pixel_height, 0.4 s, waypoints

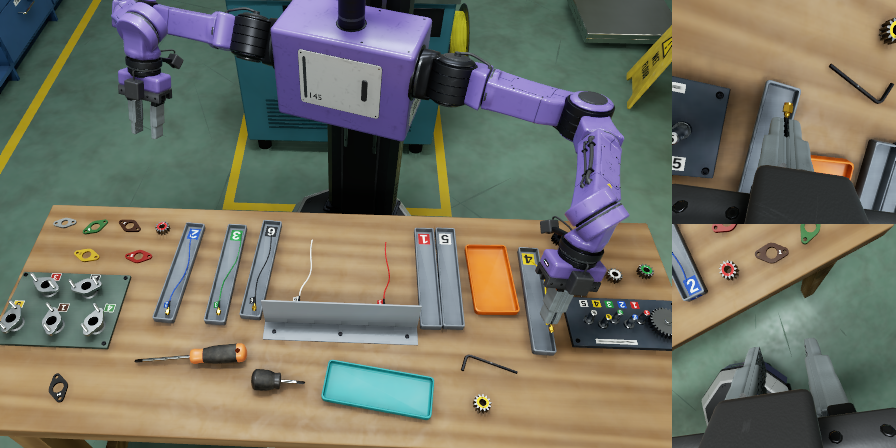R -403 796 901, -13 93 -35, -94 0 34, 38. L 383 882 502, -16 93 -34, -98 -17 -1, 3. Base. Camera 950, 0 78 63, 100 0 0

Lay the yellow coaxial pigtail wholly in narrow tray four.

R146128153500500500500 L543324026500496500497 B500500500
